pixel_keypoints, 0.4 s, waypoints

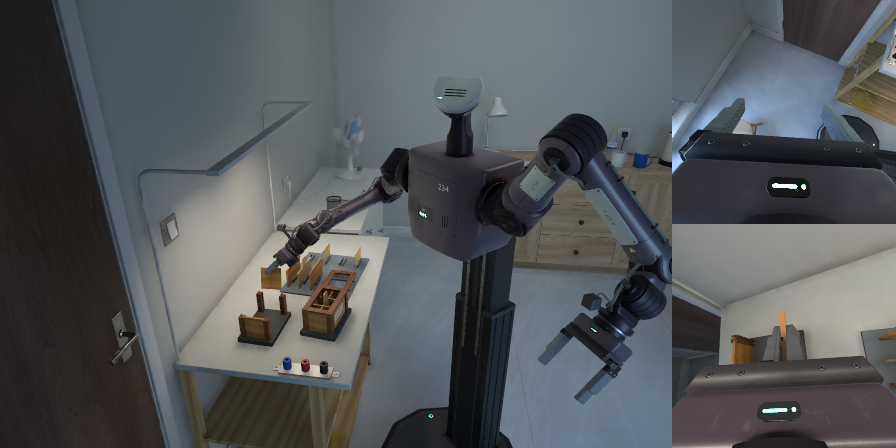R -243 169 1763, -71 64 30, 27 -15 95, 6. L 442 297 947, -63 77 15, -17 -32 93, 110. Base. Camera 1055, -4 -91 -41

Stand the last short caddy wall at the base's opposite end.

R454542505431574508433573502 L767658500705697500745758500 B500499500
